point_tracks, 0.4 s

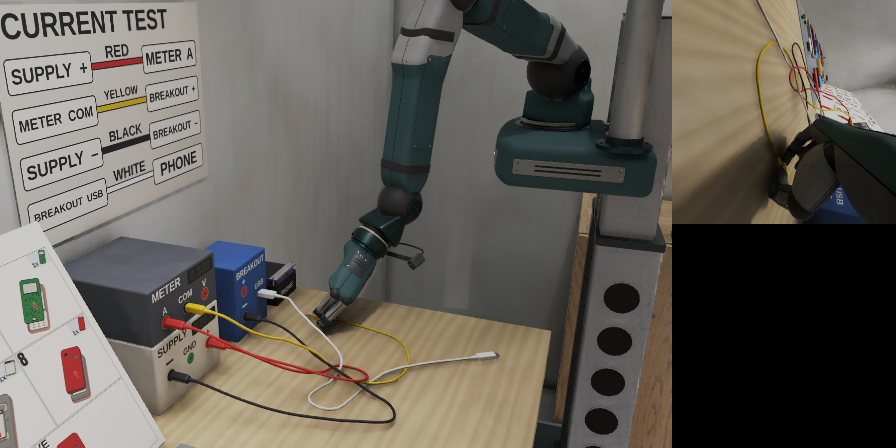R -24 160 1072, -53 72 44, -30 32 -90, 1, tips 18 35 106, 19 57 108, 7 44 66. Base. Camera 1330, 0 -94 -33
0: (359.9, 269.4, 1.020)
1: (322.3, 316.5, 1.081)
2: (318.3, 322.2, 1.063)
3: (0.018, 0.035, 0.106)
4: (0.019, 0.057, 0.108)
5: (0.007, 0.044, 0.066)
base: (0.000, 0.000, 0.000)

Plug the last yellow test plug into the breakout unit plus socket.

0: (359.5, 257.3, 1.011)
1: (321.5, 306.0, 1.072)
2: (317.6, 311.2, 1.054)
3: (0.019, 0.043, 0.103)
4: (0.020, 0.049, 0.103)
5: (0.007, 0.045, 0.064)
